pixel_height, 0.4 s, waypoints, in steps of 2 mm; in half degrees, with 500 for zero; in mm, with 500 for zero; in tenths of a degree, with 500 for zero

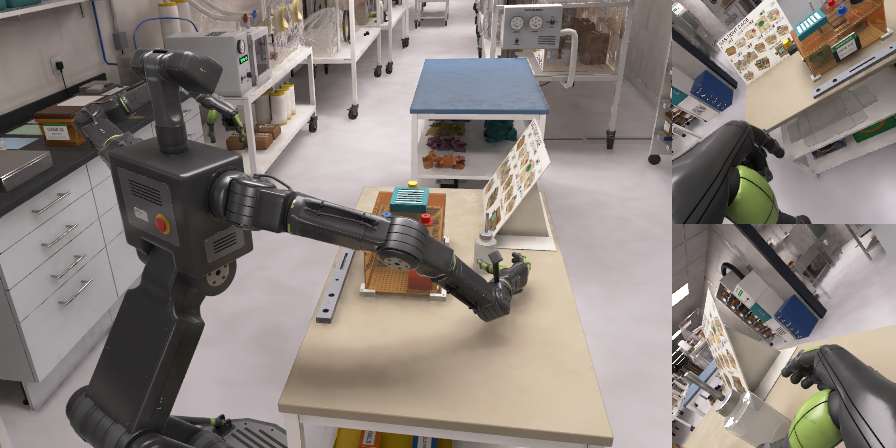R 375 774 1345, -19 12 97, 98 0 19, 78, tips 15 0 124, 21 93 125, 4 93 125, -12 94 122, -28 95 107. L -356 553 1767, 0 100 0, -100 0 1, 47, tips 15 -4 124, 15 -89 125, 6 -43 75, -10 -40 66, -21 -39 59. Base. Camera 1665, -2 44 90, 100 5 0

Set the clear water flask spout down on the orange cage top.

R484251438500499501499t500500500m500500500r500500500l500500500 L226137556500500500501t500500500m500500500r500500500l500500500 B500500500
